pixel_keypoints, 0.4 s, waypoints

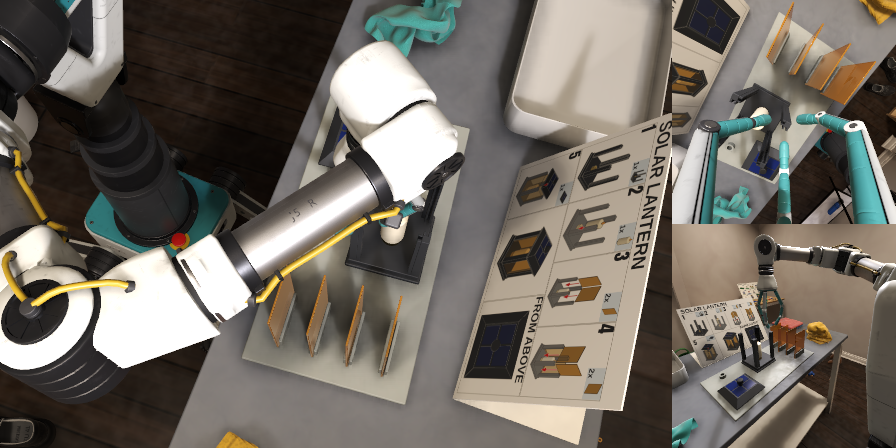R 37 -12 900, -2 38 92, -96 -26 9, 43, tips 0 -28 200, 24 14 199, -24 14 200. Camera 1027, 1 -39 -92

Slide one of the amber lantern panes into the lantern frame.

R439523468470583471421563473t500500500i500500500m499500500
